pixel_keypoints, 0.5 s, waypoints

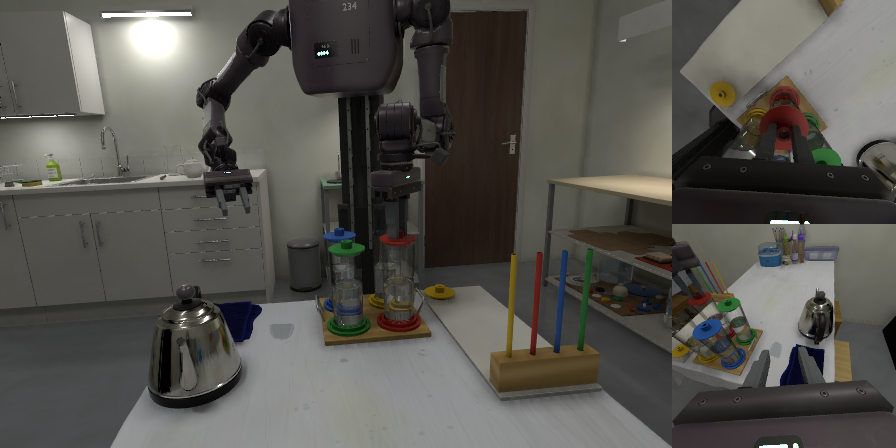R -230 -36 918, 36 67 -65, -92 13 -38, 40. L 121 14 784, 5 98 21, -64 20 -74, 21. Base. Camera 395, -4 -97 -22

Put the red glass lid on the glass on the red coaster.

R390429500 L559431505558523515562520495 B500500500
